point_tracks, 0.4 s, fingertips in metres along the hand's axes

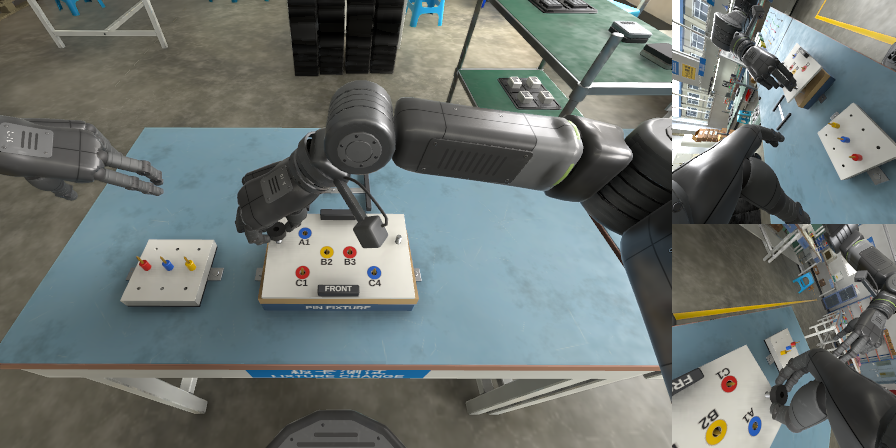R -92 8 460, -11 33 94, -94 26 -21, 22, tips 16 27 124, 24 65 125, 6 64 125, -10 43 56, -22 42 51. L -325 -50 437, -7 23 97, -99 13 -11, 96, tips 15 12 123, 23 -106 124, 6 -106 126, -10 -40 66, -22 -39 59. Base. Head 0 44. Camera 1280, 0 -62 -79
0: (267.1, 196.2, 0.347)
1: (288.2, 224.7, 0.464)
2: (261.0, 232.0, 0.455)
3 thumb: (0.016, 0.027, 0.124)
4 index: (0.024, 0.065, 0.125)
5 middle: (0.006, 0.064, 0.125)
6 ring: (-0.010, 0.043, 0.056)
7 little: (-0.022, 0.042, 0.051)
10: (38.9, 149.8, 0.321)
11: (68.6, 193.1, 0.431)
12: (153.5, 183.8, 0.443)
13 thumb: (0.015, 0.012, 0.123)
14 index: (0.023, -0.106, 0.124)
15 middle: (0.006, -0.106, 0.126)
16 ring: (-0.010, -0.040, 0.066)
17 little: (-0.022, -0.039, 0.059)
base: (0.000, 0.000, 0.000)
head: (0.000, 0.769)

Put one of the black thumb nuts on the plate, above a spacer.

0: (268.8, 202.6, 0.356)
1: (284.3, 230.3, 0.471)
2: (267.4, 234.9, 0.466)
3 thumb: (0.017, 0.038, 0.122)
4 index: (0.023, 0.058, 0.124)
5 middle: (0.006, 0.061, 0.124)
6 ring: (-0.011, 0.042, 0.056)
7 little: (-0.021, 0.041, 0.051)
10: (38.9, 149.8, 0.321)
11: (68.6, 193.1, 0.431)
12: (153.6, 183.8, 0.443)
14 index: (0.023, -0.106, 0.125)
15 middle: (0.007, -0.106, 0.126)
16 ring: (-0.010, -0.040, 0.065)
17 little: (-0.021, -0.039, 0.059)
